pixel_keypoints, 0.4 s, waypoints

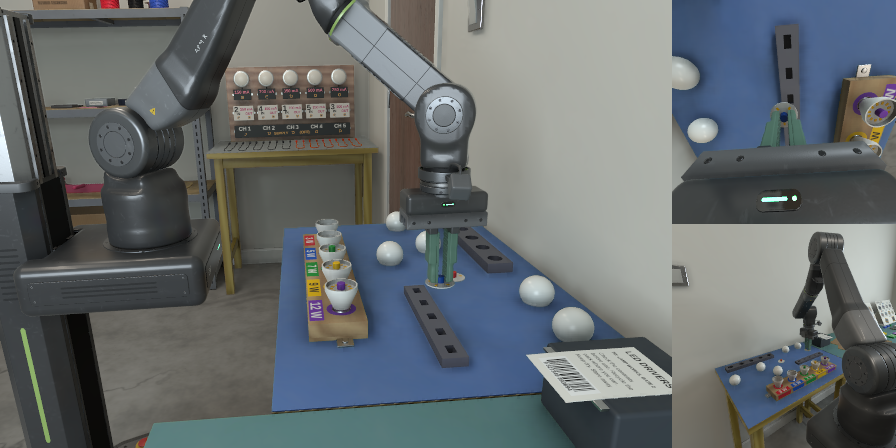R 150 70 701, 3 96 28, -100 5 -8, 10. Base. Camera 1148, -2 -96 -29

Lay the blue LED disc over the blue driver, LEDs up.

R540406647548513641532514642 B500500500
